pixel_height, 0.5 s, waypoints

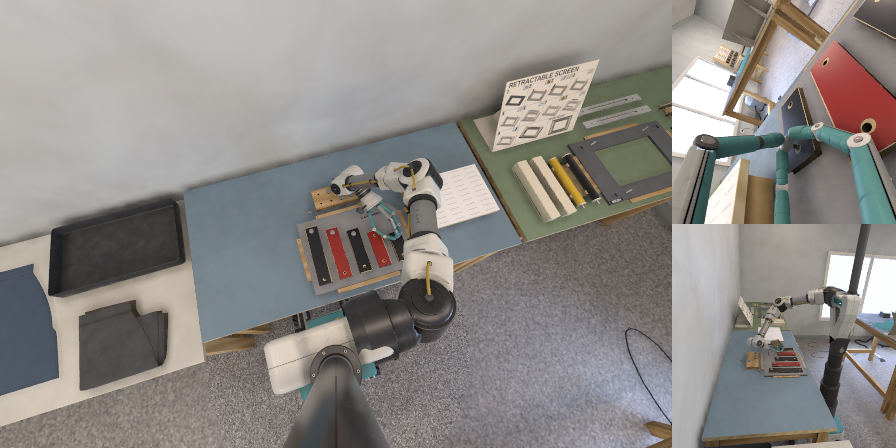R 238 1096 373, 62 33 -72, -17 94 28, 10, tips 0 -6 196, 13 5 199, -14 5 199. Base. Camera 1138, 0 93 36, 100 0 0

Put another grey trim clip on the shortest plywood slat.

R396233049507500506513t500489502i507505500m493505500 B501500500
